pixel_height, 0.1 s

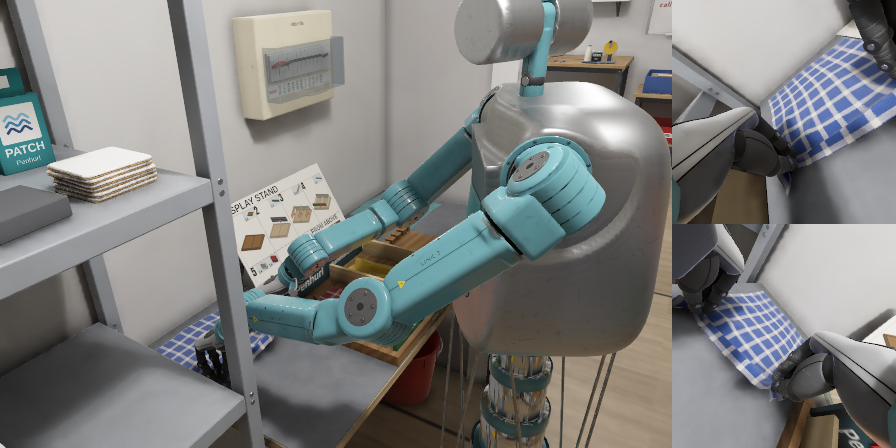R -182 701 972, 0 100 0, -91 0 41, 0, tips 15 40 124, 21 53 126, 5 47 125. L -276 724 835, 0 100 0, 91 0 -41, 0, tips 14 -38 126, 22 -50 125, 4 -48 126. Base. Camera 742, -2 42 91, 100 4 0

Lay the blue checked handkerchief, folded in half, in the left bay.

R270323041t501507498i500495498m500499499 L218370024t501488496i499505498m500503499 B500500500
